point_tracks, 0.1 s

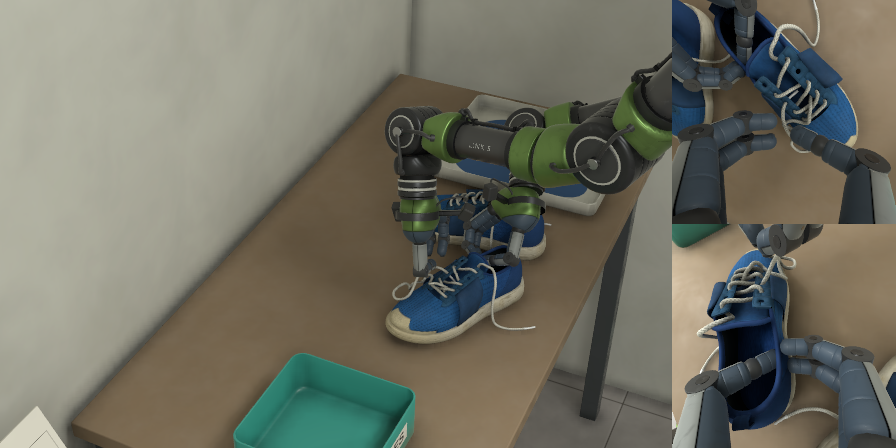R 235 65 1874, -57 80 17, -49 -51 71, 1, tips 0 -10 129, 12 5 129, -12 10 131. L 158 61 1809, 25 67 70, -27 74 -62, 12, tips 0 15 128, 12 -15 130, -12 -14 130. Base. Camera 1213, -1 -81 -59
0: (518.3, 204.2, 1.853)
1: (478.8, 265.2, 1.867)
2: (471.7, 258.7, 1.881)
3: (0.000, -0.010, 0.129)
4: (0.012, 0.005, 0.129)
5: (-0.012, 0.010, 0.131)
10: (418.6, 210.1, 1.726)
11: (430.8, 268.3, 1.799)
12: (435.1, 253.1, 1.819)
13: (0.000, 0.015, 0.128)
14: (0.012, -0.015, 0.130)
15: (-0.012, -0.014, 0.130)
base: (0.000, 0.000, 0.000)

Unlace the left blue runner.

0: (519.2, 207.8, 1.857)
1: (479.6, 268.4, 1.871)
2: (472.5, 261.9, 1.885)
3: (0.000, 0.005, 0.118)
4: (0.012, -0.004, 0.123)
5: (-0.012, -0.004, 0.123)
10: (421.6, 216.9, 1.740)
11: (433.2, 275.9, 1.811)
12: (436.1, 259.9, 1.834)
13: (0.000, 0.017, 0.129)
14: (0.012, -0.016, 0.130)
15: (-0.012, -0.015, 0.130)
